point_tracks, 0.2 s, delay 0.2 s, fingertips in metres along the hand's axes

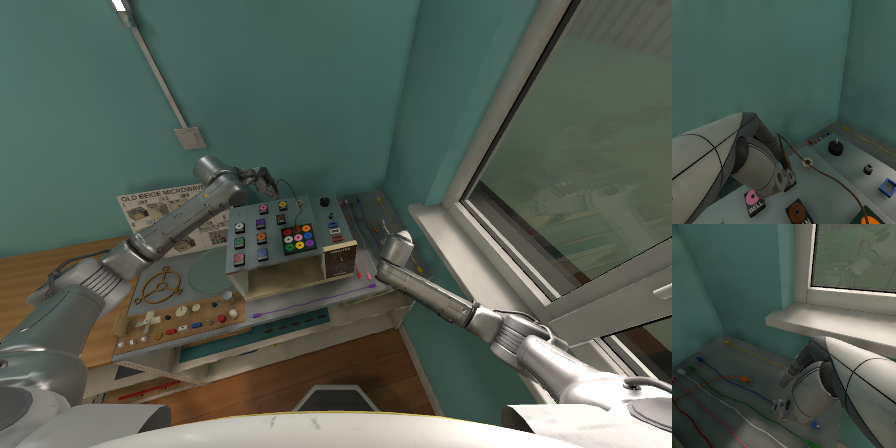R 199 64 871, -33 18 93, 89 -27 37, 10, tips 15 32 135, 16 70 136, 7 47 80, -11 44 71. L -211 -108 788, 45 55 71, 0 79 -61, 0, tips 17 -39 134, 17 -61 135, 7 -48 68, -12 -46 60. Base. Head 0 49. Camera 1636, 0 -66 -75
0: (405.4, 235.3, 0.760)
1: (383.1, 240.5, 0.866)
2: (389.3, 238.2, 0.877)
3 thumb: (0.015, 0.032, 0.135)
4 index: (0.016, 0.070, 0.136)
5 middle: (0.007, 0.047, 0.080)
6 ring: (-0.011, 0.044, 0.071)
10: (250.5, 167.8, 0.703)
11: (274.4, 194.4, 0.782)
12: (275.3, 190.4, 0.794)
13 thumb: (0.017, -0.039, 0.134)
14 index: (0.017, -0.061, 0.135)
15 middle: (0.007, -0.048, 0.068)
16 ring: (-0.012, -0.046, 0.060)
base: (0.000, 0.000, 0.000)
head: (0.001, 0.850)

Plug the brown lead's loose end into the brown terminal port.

0: (405.3, 235.3, 0.760)
1: (383.1, 240.5, 0.865)
2: (389.3, 238.2, 0.876)
4 index: (0.016, 0.069, 0.136)
6 ring: (-0.011, 0.044, 0.070)
10: (250.5, 170.5, 0.704)
11: (274.4, 196.8, 0.782)
12: (275.3, 192.7, 0.795)
13 thumb: (0.020, -0.068, 0.121)
14 index: (0.023, -0.033, 0.122)
head: (-0.001, 0.850)
